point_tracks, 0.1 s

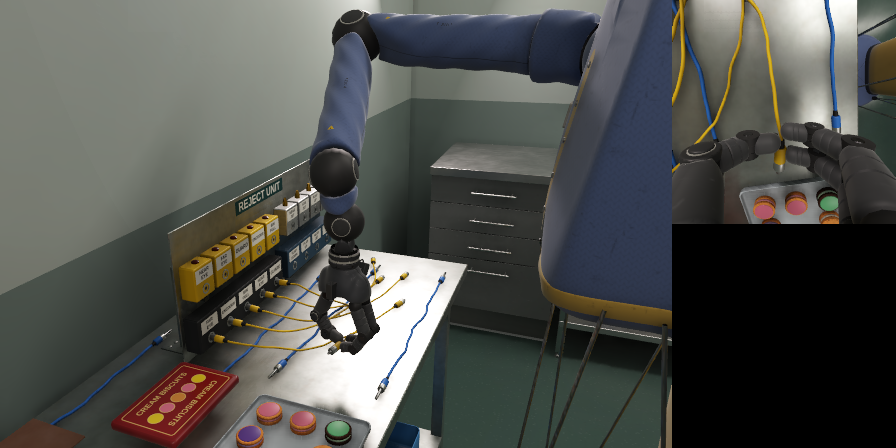R 16 244 1136, 0 95 32, 80 19 -56, 2, tips 0 -15 158, 15 5 160, -15 12 160. Base. Camera 689, -2 -94 -35
0: (343.2, 290.1, 1.097)
1: (338.8, 342.4, 1.143)
2: (347.5, 345.8, 1.130)
3: (0.000, -0.015, 0.158)
4: (0.015, 0.005, 0.160)
5: (-0.015, 0.012, 0.160)
base: (0.000, 0.000, 0.000)

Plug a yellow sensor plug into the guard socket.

0: (338.7, 269.2, 1.089)
1: (335.1, 322.6, 1.135)
2: (342.5, 326.1, 1.121)
3: (0.000, -0.008, 0.154)
4: (0.015, -0.001, 0.157)
5: (-0.015, 0.005, 0.157)
